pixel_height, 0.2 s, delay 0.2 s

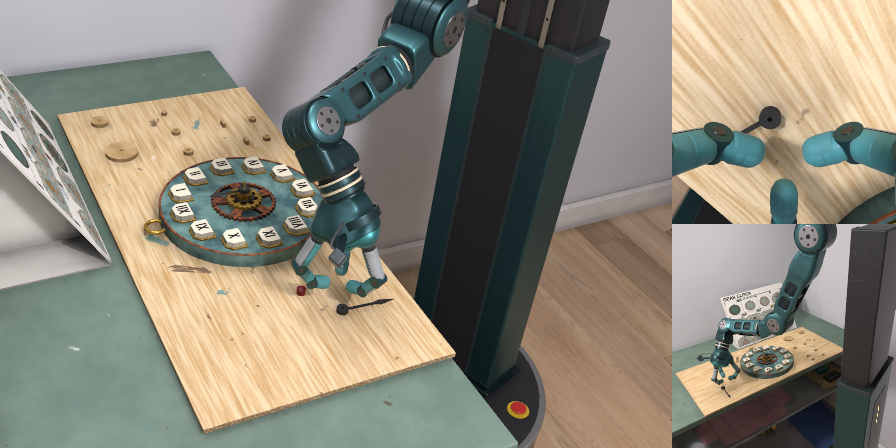R 79 841 986, -1 100 1, -79 -1 62, 28, tips 0 -23 136, 19 11 137, -19 11 136. Base. Camera 889, 5 60 80, 100 -9 0

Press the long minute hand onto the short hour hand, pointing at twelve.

R342302025499495500499t500500500i500499500m500500500 B500500500
